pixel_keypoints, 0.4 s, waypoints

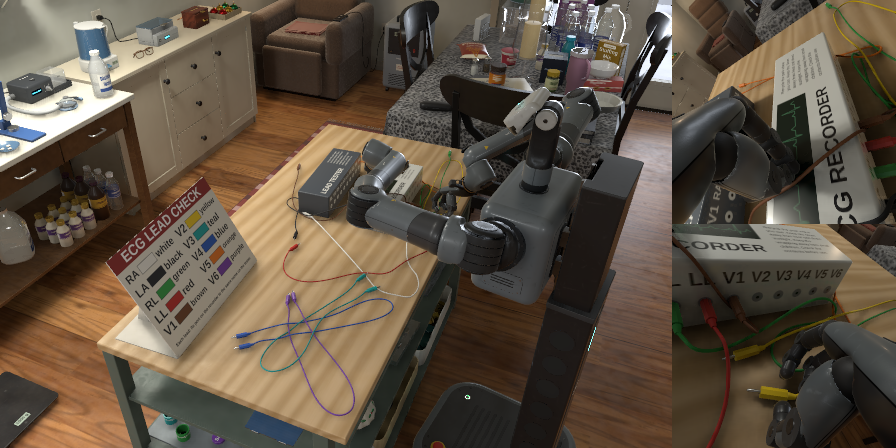R 349 -29 2004, -26 88 39, -30 -46 83, 12, tips 17 27 108, 26 66 109, 6 44 75, -13 40 66. L 141 -108 1959, 0 82 57, -6 57 -82, 0, tips 15 -44 122, 24 -49 124, 6 -50 125, -13 -48 121. Base. Camera 1129, 0 -82 -57

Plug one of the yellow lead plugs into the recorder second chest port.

R615441503605494501600486505t499500500i500501500m500500500r500500500 L543402501542453501542448501t506475488i498517492m500509495r500500500 B500500500
